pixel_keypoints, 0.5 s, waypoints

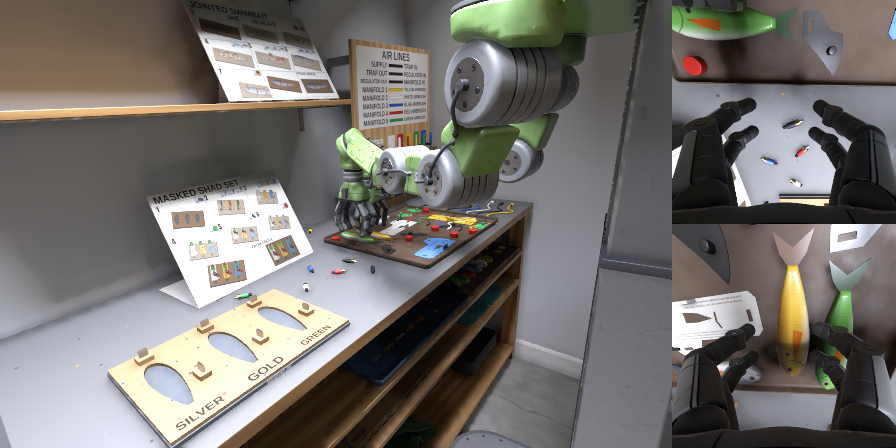R 130 8 1310, 14 92 37, -71 35 -61, 63, tips 18 -39 147, 18 39 146, -18 39 146, -18 -40 147. L 60 15 1134, 5 96 29, 73 16 -66, 63, tips 18 40 146, 18 -39 147, -18 -39 147, -18 39 147. Base. Camera 439, -6 -95 -29

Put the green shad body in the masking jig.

R533457505543500502530510508t500500500r500500500 L517448500530510498507502503t500501501i500500500m500500500r500500500 B500500500
